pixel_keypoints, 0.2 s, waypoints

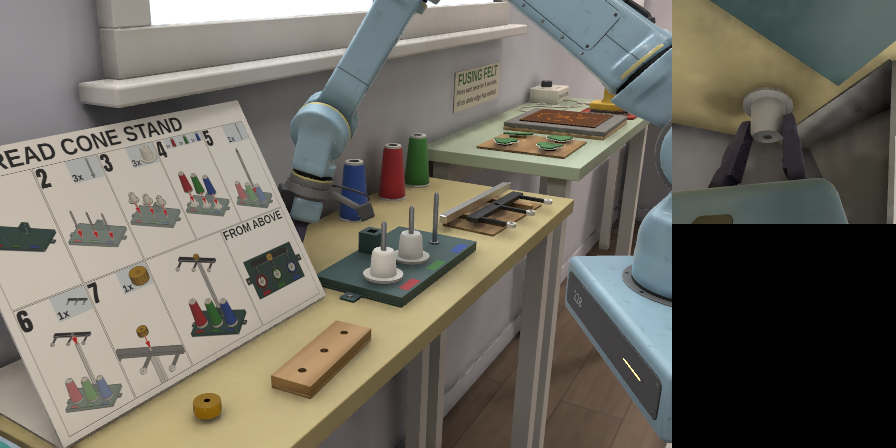R -64 39 1072, -25 93 26, 21 31 -93, 34. Camera 420, -1 -95 -32

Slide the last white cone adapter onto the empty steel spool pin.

R481403495459508493465525498
